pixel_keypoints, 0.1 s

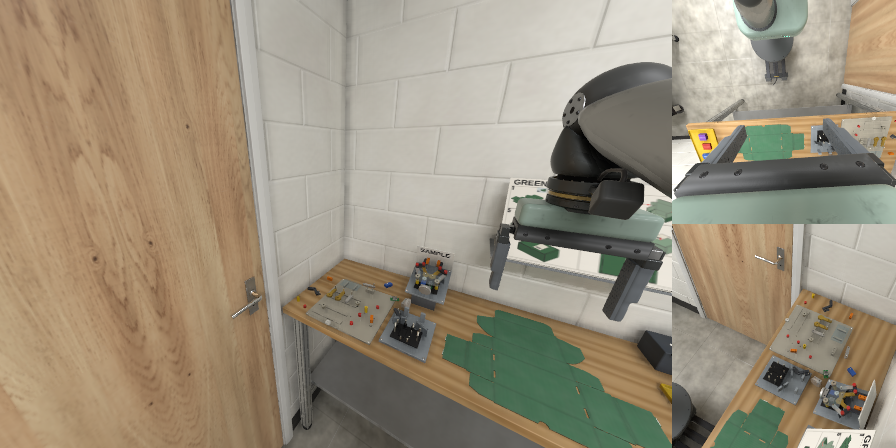R 287 93 302, 0 95 32, -86 -17 49, 110. Base. Head 31 19. Camera 666, 0 -95 -32

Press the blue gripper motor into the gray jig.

R742472501 B513500532
